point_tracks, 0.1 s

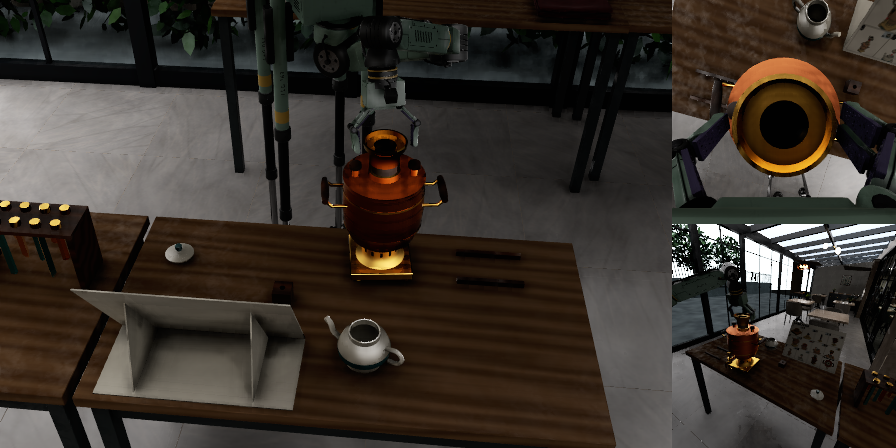R 108 -167 1602, 6 94 34, -99 11 -13, 116. Base. Camera 1243, 0 -77 -64
0: (382.4, 92.0, 1.561)
1: (414.7, 143.8, 1.610)
2: (353.9, 149.7, 1.593)
base: (0.000, 0.000, 0.000)

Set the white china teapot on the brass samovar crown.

0: (382.5, 91.2, 1.560)
1: (414.8, 143.1, 1.609)
2: (354.0, 149.0, 1.592)
